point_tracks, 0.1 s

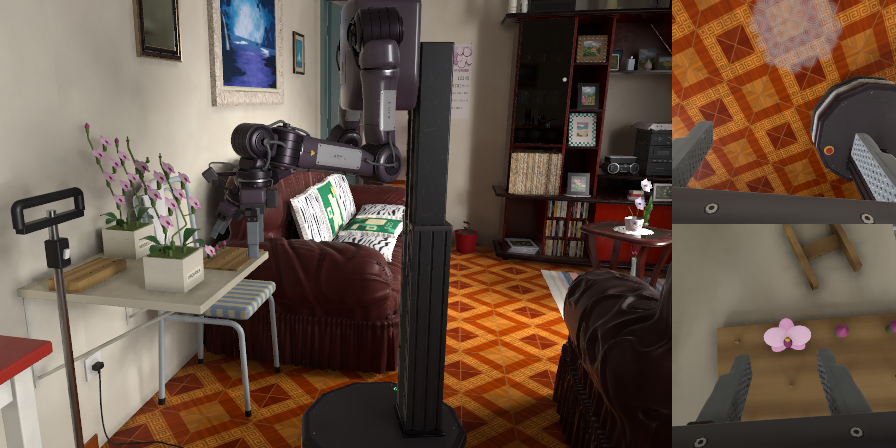R -395 27 1783, -50 81 30, 22 -22 95, 51. L -163 40 1085, 0 97 23, -6 -23 97, 110. Base. Camera 542, 0 -97 -23
0: (232.8, 201.6, 1.747)
1: (212.5, 233.7, 1.749)
2: (221.6, 228.6, 1.817)
10: (253.3, 184.5, 1.057)
11: (257.7, 234.7, 1.148)
12: (252.4, 251.7, 1.021)
base: (0.000, 0.000, 0.000)

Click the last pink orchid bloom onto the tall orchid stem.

0: (230.3, 206.8, 1.756)
1: (210.1, 238.8, 1.759)
2: (219.3, 233.5, 1.827)
10: (253.4, 184.7, 1.056)
11: (257.8, 234.8, 1.147)
12: (252.4, 251.9, 1.021)
